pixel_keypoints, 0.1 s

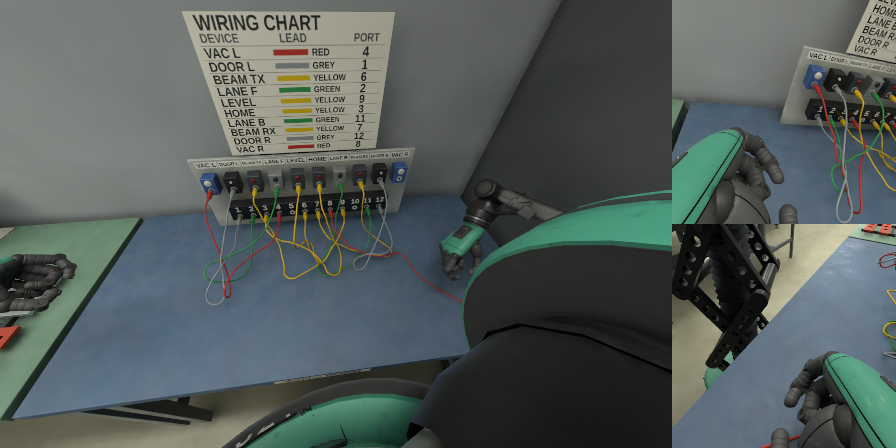R 326 138 570, 22 93 28, -95 27 -14, 11, tips 17 29 106, 17 66 108, 7 44 74, -10 41 66, -21 39 60. L -480 112 405, 74 35 57, 24 66 -71, 11, tips 18 -28 106, 17 -65 108, 6 -43 74, -10 -40 66, -21 -39 60. Base. Head -28 45. Camera 595, 1 -70 -72

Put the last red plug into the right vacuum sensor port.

R629526493637584502632592496t500500500i500500500m500499499r500500500l500500500 L132568500229604495242578505t500501501i500500500m500500500r500500499l500500500 E501500
